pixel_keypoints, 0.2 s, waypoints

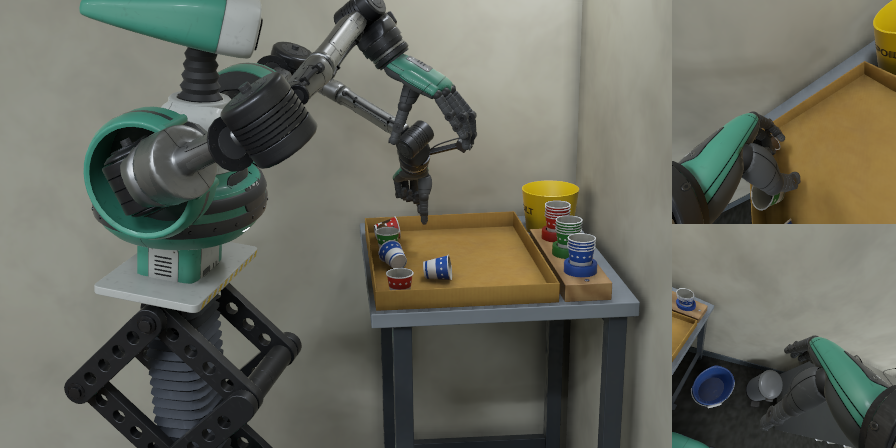R 148 -133 1521, 4 95 32, 96 5 -28, 96, tips 15 -12 123, 21 106 124, 4 106 125, -13 107 122, -28 104 102. L 189 -24 2143, 10 94 33, 5 32 -94, 35, tips 15 -12 124, 15 -82 125, 6 -44 74, -10 -40 66, -22 -39 59. Base. Camera 748, -4 -95 -32

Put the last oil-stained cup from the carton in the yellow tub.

R592257500556370500629373500 L564410529557492532550474532t500500500i500500500m500500500r500500500l501500498 B501500499
